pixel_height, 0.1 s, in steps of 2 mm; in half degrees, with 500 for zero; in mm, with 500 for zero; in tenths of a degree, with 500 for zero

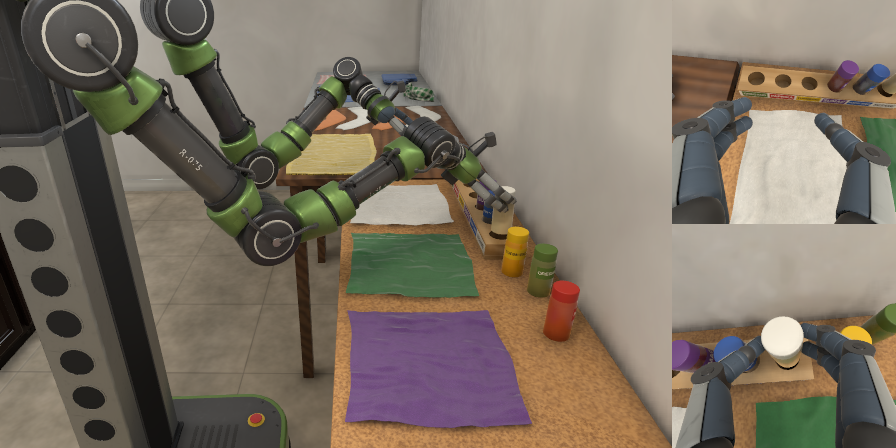R 339 423 947, 77 64 -3, -4 0 -100, 35, tips 0 -27 145, 12 24 146, -12 26 146. L 197 377 1238, 77 64 -3, -4 0 -100, 69, tips 0 43 146, 12 -43 146, -12 -43 146. Base. Camera 1369, -1 45 89, 100 2 0

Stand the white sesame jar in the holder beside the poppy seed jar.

R501202466500500500485t500513497i500491497m500489497 L415136496500500500501t500500500i500500500m500500500
